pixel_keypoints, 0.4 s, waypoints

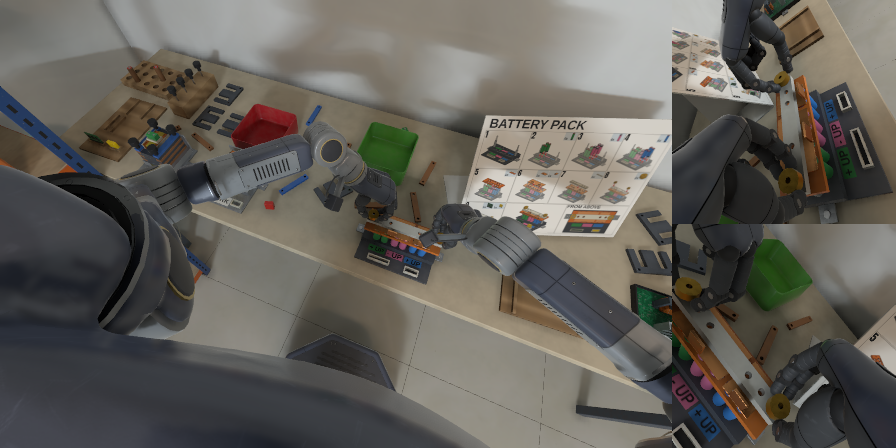R 241 29 672, 0 47 88, 3 -88 47, 21, tips 6 28 124, 24 62 125, 7 65 125, -9 40 61, -21 40 54. L 92 -26 704, 1 46 89, -99 -9 6, 21, tips 19 -27 124, 24 -65 125, 5 -61 125, -10 -40 63, -21 -40 57. Base. Head 22 62. Camera 1558, 0 -47 -88

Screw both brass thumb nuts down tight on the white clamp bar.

R623478500604533496601503504t507496500i499507500m500504500r500500502l500500503 L543439500525481501547485500t496503501i500497500m501491501r500500502l500500502 B500500500 E500500
